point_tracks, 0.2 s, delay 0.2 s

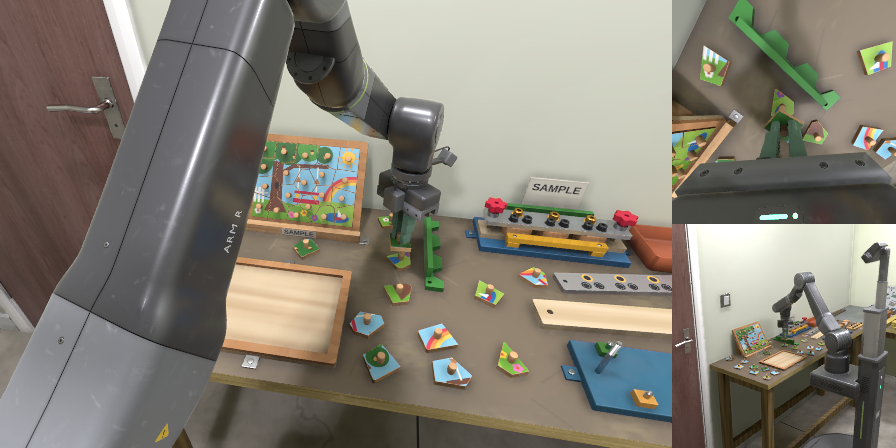R 127 21 728, -2 80 60, 60 49 -64, 11. Base. Camera 1331, 2 -80 -60
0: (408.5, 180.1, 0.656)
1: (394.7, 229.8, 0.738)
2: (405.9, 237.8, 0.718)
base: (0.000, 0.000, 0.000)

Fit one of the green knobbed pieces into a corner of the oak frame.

0: (366.0, 181.1, 0.650)
1: (359.4, 232.1, 0.729)
2: (363.4, 238.2, 0.714)
